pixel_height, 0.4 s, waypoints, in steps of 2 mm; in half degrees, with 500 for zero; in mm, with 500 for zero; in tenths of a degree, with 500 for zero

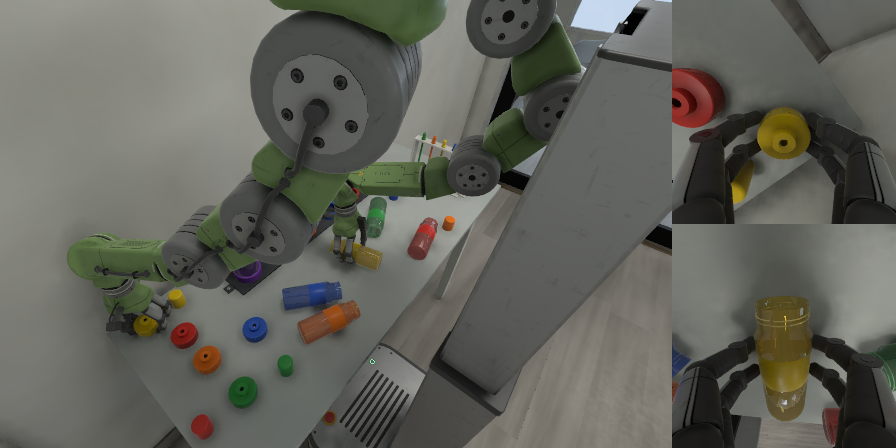R 63 725 652, 16 98 -8, 42 0 91, 56, tips 18 -36 147, 18 36 147, -18 37 147, -18 -36 147. L -448 741 421, 0 100 0, -99 0 -10, 47, tips 18 31 147, 18 -32 147, -18 -32 147, -18 32 147. Base. Camera 1507, 2 69 73, 100 -2 0

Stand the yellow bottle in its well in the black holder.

R351250391501499499479t500525493i500464488m500464488r500536488 L145321385499502500477t500473491i500539484m500539484r500462484 B500500500
